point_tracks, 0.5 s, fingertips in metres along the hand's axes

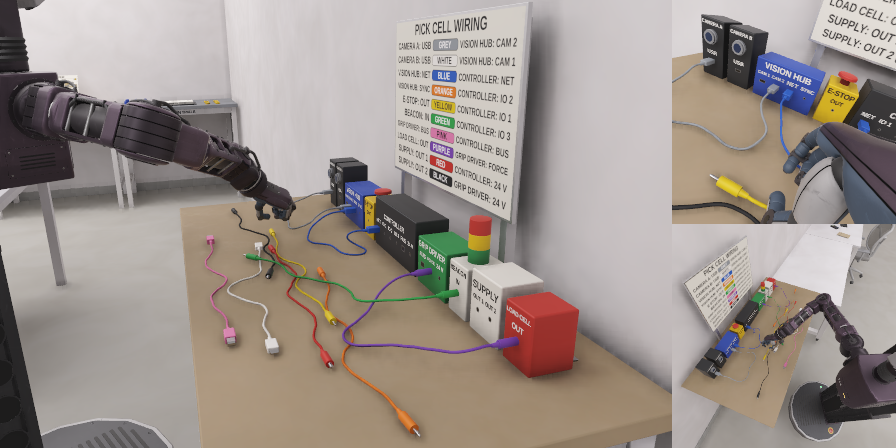R -139 -10 1256, -10 76 64, 96 -11 27, 11, tips 15 23 91, 15 57 91, 6 37 63, -8 34 56, -18 33 50. Base. Camera 417, -2 -95 -30
0: (275.6, 175.7, 1.178)
1: (267.2, 219.2, 1.251)
2: (280.8, 217.8, 1.260)
3 thumb: (0.015, 0.023, 0.091)
4 index: (0.015, 0.057, 0.091)
5 middle: (0.006, 0.037, 0.063)
6 ring: (-0.008, 0.034, 0.056)
7 little: (-0.018, 0.033, 0.050)
base: (0.000, 0.000, 0.000)

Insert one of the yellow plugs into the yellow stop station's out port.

0: (276.2, 176.0, 1.178)
1: (267.7, 219.4, 1.251)
2: (281.2, 218.0, 1.259)
5 middle: (0.006, 0.037, 0.062)
base: (0.014, 0.032, -0.022)
